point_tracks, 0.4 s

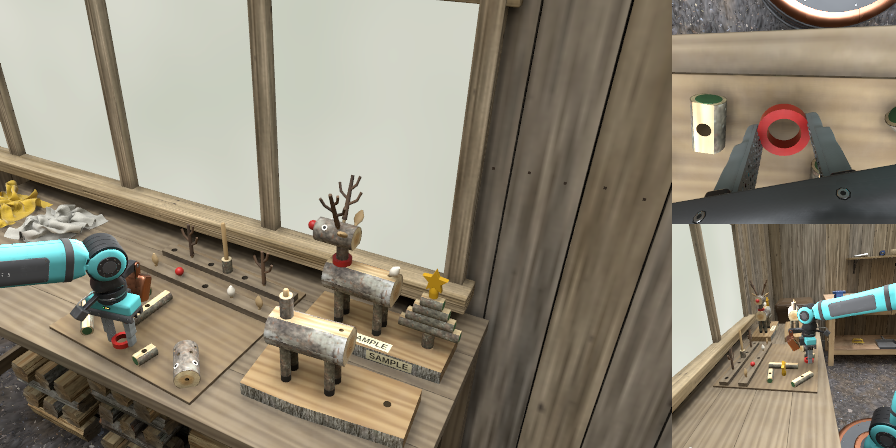R -492 262 1304, -2 86 51, -96 -16 23, 42. Base. Camera 930, 1 -86 -50
0: (111.1, 295.4, 1.243)
1: (132.6, 339.5, 1.297)
2: (109.3, 334.1, 1.311)
base: (0.000, 0.000, 0.000)

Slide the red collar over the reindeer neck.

0: (137.8, 269.5, 1.190)
1: (156.8, 314.4, 1.252)
2: (133.7, 312.7, 1.253)
